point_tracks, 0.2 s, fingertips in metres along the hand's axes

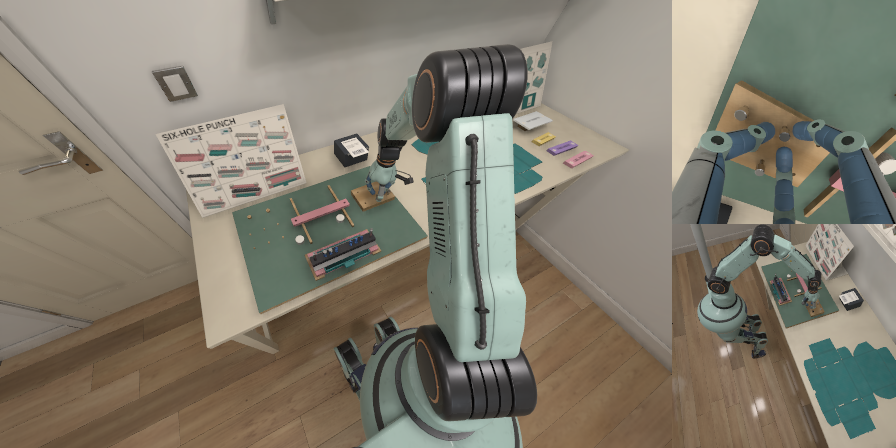R 156 -113 830, -1 56 83, -90 36 -25, 22, tips 0 -19 147, 17 9 147, -16 10 147. Base. Head -26 56. Camera 1469, 0 -56 -83
0: (383.0, 167.8, 0.731)
1: (381.9, 190.8, 0.835)
2: (372.2, 194.4, 0.825)
3 thumb: (0.000, -0.019, 0.147)
4 index: (0.017, 0.009, 0.147)
5 middle: (-0.016, 0.010, 0.147)
base: (0.000, 0.000, 0.000)
head: (-0.453, 0.974)

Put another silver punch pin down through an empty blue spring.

0: (382.6, 170.0, 0.737)
1: (381.5, 192.4, 0.842)
2: (371.9, 196.1, 0.832)
5 middle: (-0.017, 0.009, 0.147)
